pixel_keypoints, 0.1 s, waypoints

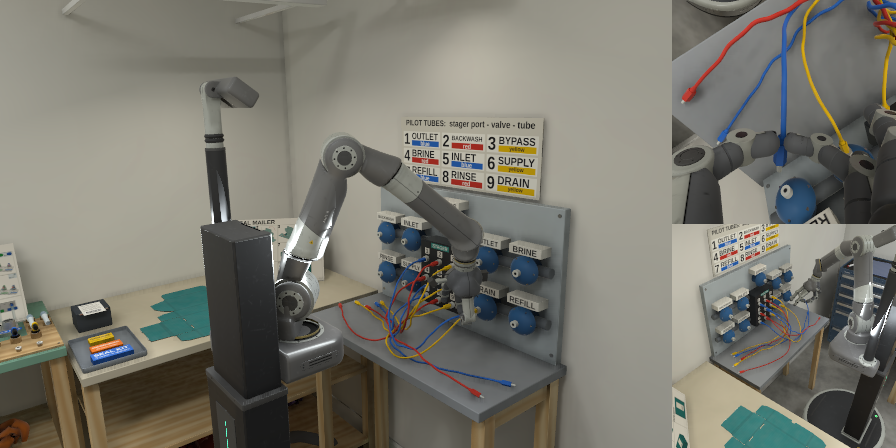R 367 267 1550, 8 86 50, -7 -49 87, 3, tips 0 -17 158, 30 94 176, 0 10 160, -30 95 176. Base. Camera 810, -4 -97 -23

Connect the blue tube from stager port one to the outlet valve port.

R628559512623608521621603515t500512493i500501500m500481487r500500500 B500500500
